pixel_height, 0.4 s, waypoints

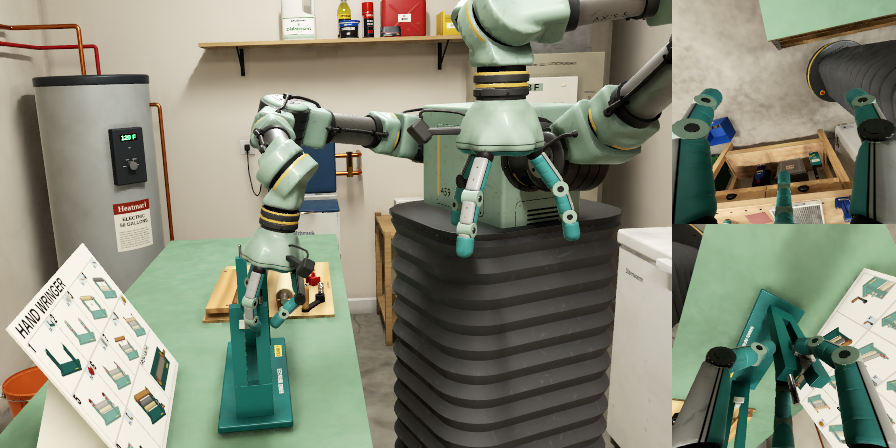R -127 358 919, -21 98 -1, -97 -21 -11, 27, tips 0 -19 145, 20 10 146, -20 10 146. L 182 172 700, 0 100 0, -37 0 93, 142, tips 0 82 147, 71 -41 147, -71 -41 147. Base. Camera 539, -1 22 97, 100 3 0

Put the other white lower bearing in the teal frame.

R265346132494499548485t500501500i495499498m505500498 L496228367500500500500 B500500500
